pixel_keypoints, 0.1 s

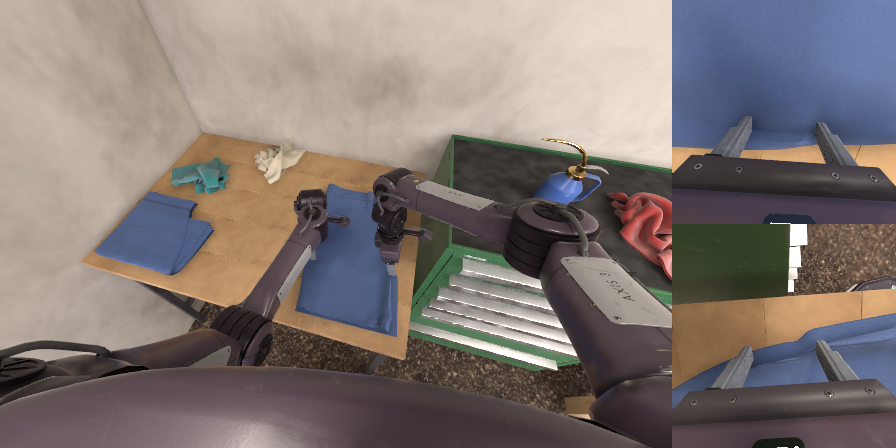R 174 104 777, 22 61 76, -25 79 -56, 80. L -62 66 835, 0 58 81, -25 79 -57, 80. Base. Head 6 54. Camera 1515, 0 -58 -81

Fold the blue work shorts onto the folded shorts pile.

R554516500558529500554572500 L478497504475550503484512503 E500500
